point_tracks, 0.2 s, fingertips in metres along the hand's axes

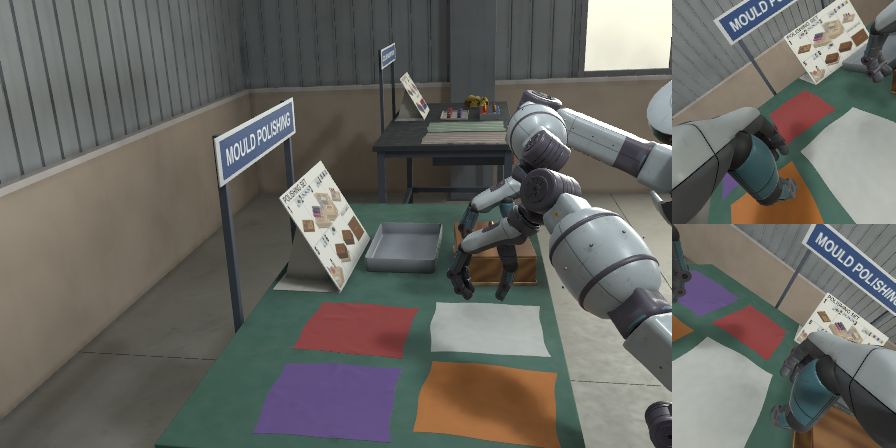R 368 49 1595, 2 95 32, -98 -4 20, 51, tips 21 22 153, 30 94 154, 5 94 154. L 301 132 1343, 5 93 36, 92 10 -38, 42, tips 21 -26 153, 30 -89 155, 5 -89 154. Base. Camera 733, -6 -95 -31
0: (490.7, 195.7, 1.556)
1: (503.4, 244.3, 1.588)
2: (473.0, 242.8, 1.602)
3 thumb: (0.021, 0.022, 0.153)
4 index: (0.030, 0.094, 0.154)
5 middle: (0.005, 0.094, 0.154)
10: (485.4, 233.5, 1.299)
11: (499.1, 290.4, 1.331)
12: (468.1, 286.3, 1.354)
13 thumb: (0.021, -0.026, 0.153)
14 index: (0.030, -0.089, 0.155)
15 middle: (0.005, -0.089, 0.154)
base: (0.000, 0.000, 0.000)

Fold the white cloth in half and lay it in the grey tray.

0: (490.8, 195.8, 1.556)
1: (503.4, 244.5, 1.588)
2: (473.1, 243.0, 1.602)
10: (485.1, 232.1, 1.311)
11: (498.4, 288.6, 1.342)
12: (467.6, 284.7, 1.365)
14 index: (0.030, -0.090, 0.155)
15 middle: (0.006, -0.088, 0.154)
